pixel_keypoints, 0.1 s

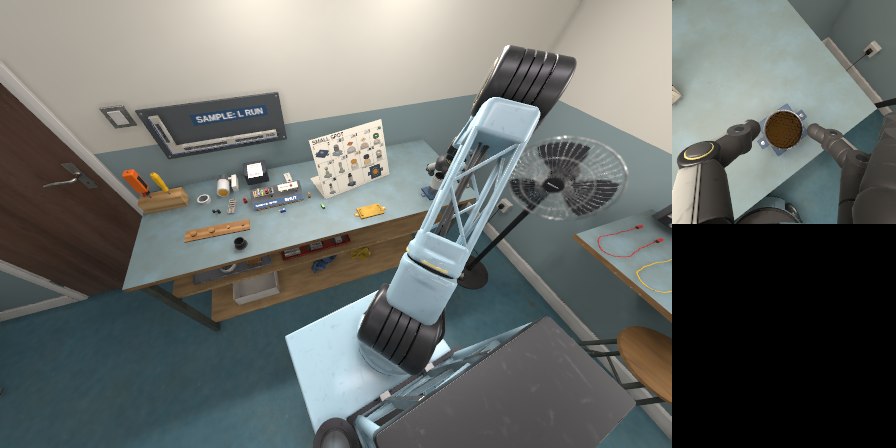R 522 -243 1110, 17 16 97, 94 28 -21, 64, tips 0 -44 176, 30 124 157, 0 42 178, -30 123 158. Base. Camera 857, 0 -61 -79

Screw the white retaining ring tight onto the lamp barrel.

R611408487594421490614427487t500494500i500500500m500506500r500502498 B500500500
